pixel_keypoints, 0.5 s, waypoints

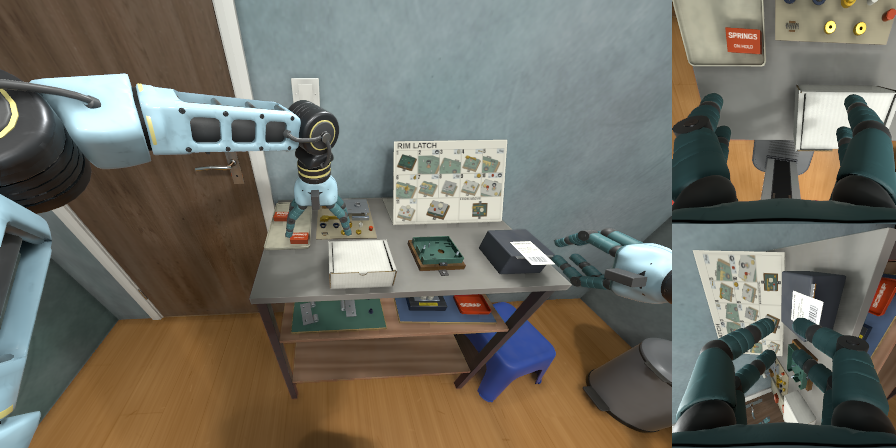R 448 52 426, -6 -20 98, 5 98 20, 16, tips 19 -16 131, 19 16 131, -19 16 132, -19 -16 131. L -39 4 509, 0 70 71, 100 -3 4, 112, tips 18 65 132, 19 -66 131, -19 -66 131, -19 66 131. Base. Camera 429, 0 -80 -61

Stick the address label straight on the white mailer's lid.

R809591566726536550723562548t500500500i500500500m500499499r500500500 L479435501510499501453502501t500500500i500500500m500501500r500500500
